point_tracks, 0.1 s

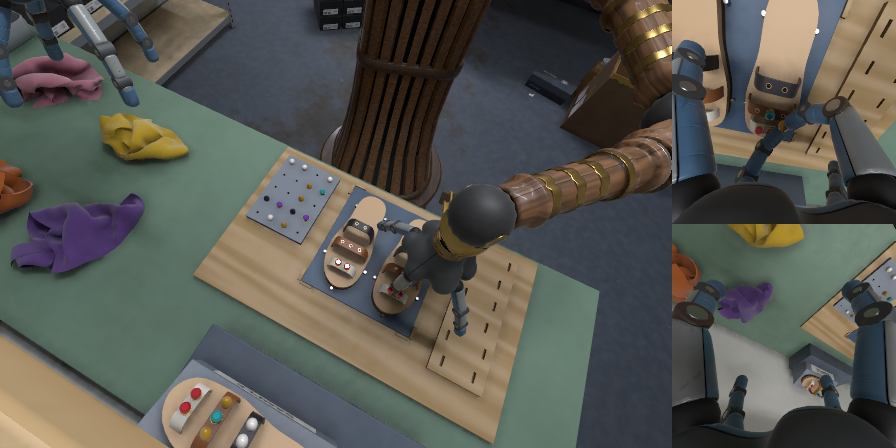R -402 -248 520, -8 65 75, 81 49 -33, 195, tips 0 -110 179, 109 0 179, 0 109 179, -109 0 179. L 171 107 669, -5 42 91, 84 -47 27, 10, tips 0 15 162, 130 0 170, 0 -15 162, -130 0 170. Camera 743, 6 -42 -91
0: (43.1, -19.6, 0.430)
1: (53.4, 50.3, 0.556)
2: (127.3, 93.9, 0.485)
3: (0.000, -0.110, 0.179)
4: (0.109, 0.000, 0.179)
5: (0.000, 0.109, 0.179)
6: (-0.109, 0.000, 0.179)
10: (436.5, 255.5, 0.561)
11: (422.5, 270.5, 0.673)
12: (411.2, 278.0, 0.665)
13: (0.000, 0.015, 0.162)
14: (0.130, 0.000, 0.170)
15: (0.000, -0.015, 0.162)
16: (-0.130, 0.000, 0.170)

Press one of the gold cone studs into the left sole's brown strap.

0: (43.1, -19.6, 0.430)
1: (53.3, 50.3, 0.556)
2: (127.2, 93.9, 0.485)
10: (435.0, 256.6, 0.566)
11: (420.7, 271.7, 0.678)
12: (410.7, 278.3, 0.671)
13: (0.000, 0.014, 0.161)
14: (0.129, 0.000, 0.170)
15: (0.000, -0.013, 0.161)
